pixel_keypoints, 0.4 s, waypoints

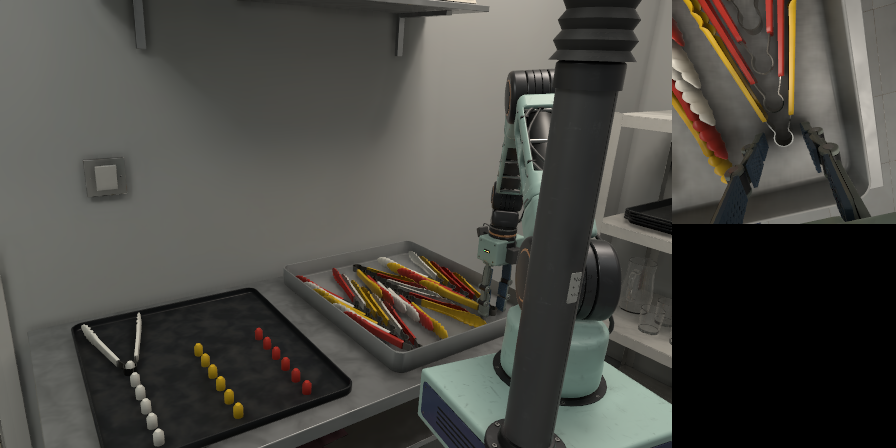R 390 201 1304, -3 95 31, 84 -15 52, 50. Base. Camera 614, 3 -95 -31

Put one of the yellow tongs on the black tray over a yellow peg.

R661552500652620510658617491 B500500500
